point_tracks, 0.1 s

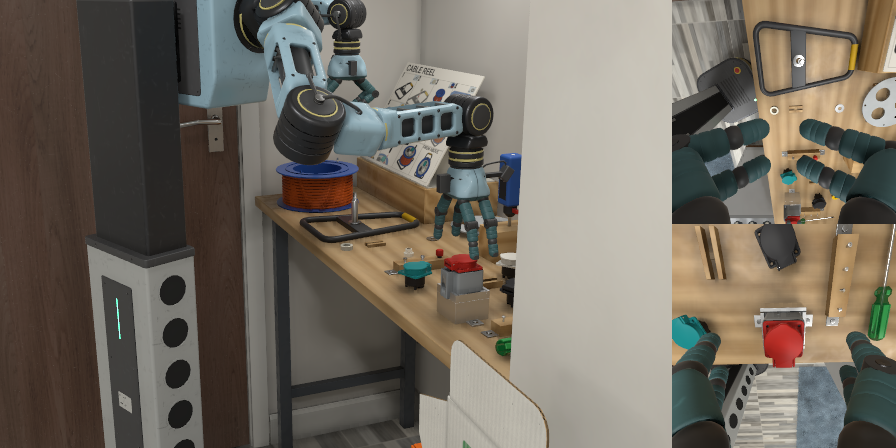R 225 29 1471, 3 96 27, 36 25 -90, 112, tips 19 -66 131, 19 66 131, -19 65 131, -19 -66 131. L 25 -248 1900, 0 96 28, 95 -9 29, 22, tips 19 19 109, 19 -19 109, -19 -19 109, -19 19 109. Base. Camera 575, -1 -96 -28
0: (464.8, 172.4, 1.438)
1: (445.9, 229.9, 1.530)
2: (483.2, 249.8, 1.412)
3: (0.019, -0.066, 0.131)
4: (0.019, 0.066, 0.131)
5: (-0.019, 0.065, 0.131)
6: (-0.019, -0.066, 0.131)
10: (345.9, 59.4, 1.866)
11: (354.7, 112.8, 1.906)
12: (337.1, 113.7, 1.894)
13: (0.019, 0.019, 0.109)
14: (0.019, -0.019, 0.109)
15: (-0.019, -0.019, 0.109)
16: (-0.019, 0.019, 0.109)
base: (0.000, 0.000, 0.000)

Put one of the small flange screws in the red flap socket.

0: (466.1, 169.9, 1.435)
1: (450.8, 228.9, 1.519)
2: (480.1, 246.1, 1.417)
3: (0.019, -0.053, 0.131)
4: (0.019, 0.053, 0.131)
5: (-0.019, 0.053, 0.131)
6: (-0.019, -0.053, 0.131)
10: (345.9, 59.3, 1.866)
11: (354.6, 112.8, 1.906)
12: (336.9, 113.7, 1.893)
13: (0.019, 0.020, 0.109)
